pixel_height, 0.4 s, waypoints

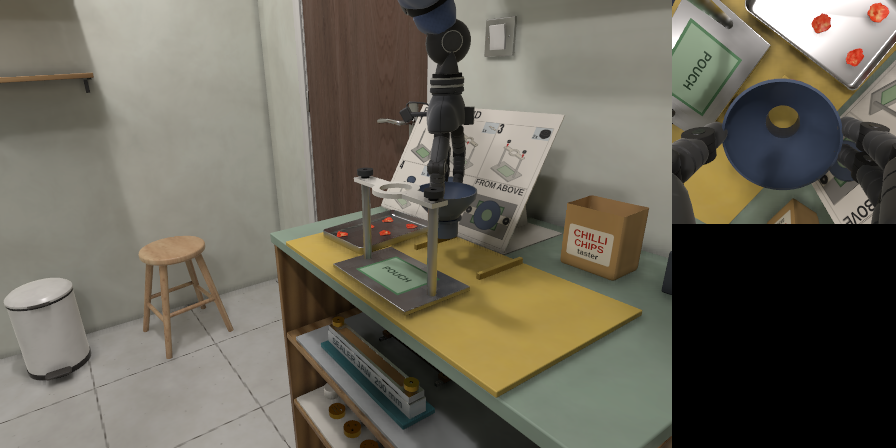R 199 240 848, 1 100 0, 40 -1 92, 111, tips 0 -70 177, 15 64 178, -15 65 178. Base. Camera 386, -2 34 94, 100 5 0

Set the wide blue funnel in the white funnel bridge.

R422120285500500500485t500514501i500491501m500489501 B500500500
